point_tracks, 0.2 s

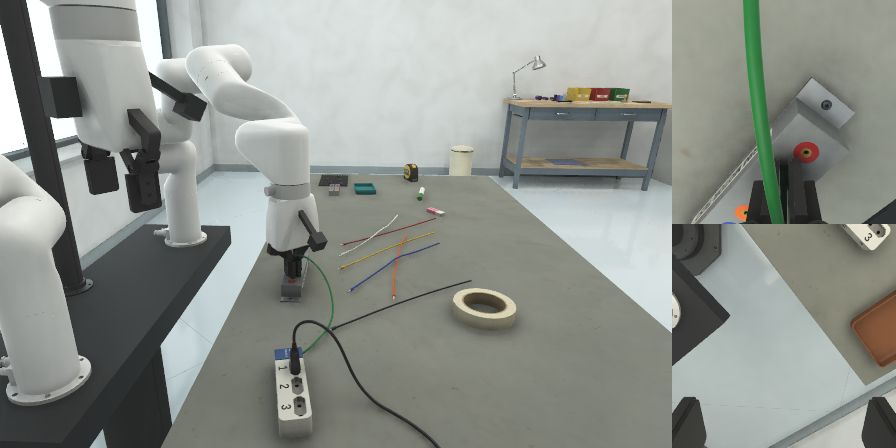R -232 -37 487, -1 94 34, 76 23 -61, 89. L -88 84 916, 0 94 34, -81 19 -55, 5. Camera 446, 1 -94 -34
0: (103.4, 72.6, 0.446)
1: (100.2, 180.5, 0.520)
2: (146.9, 198.6, 0.453)
10: (290.2, 208.2, 0.875)
11: (286.7, 265.5, 0.909)
12: (297.1, 262.5, 0.923)

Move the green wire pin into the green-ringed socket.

0: (103.6, 72.7, 0.446)
1: (100.4, 180.5, 0.520)
2: (147.1, 198.6, 0.454)
10: (290.3, 207.7, 0.875)
11: (287.7, 264.8, 0.910)
12: (296.1, 262.4, 0.921)
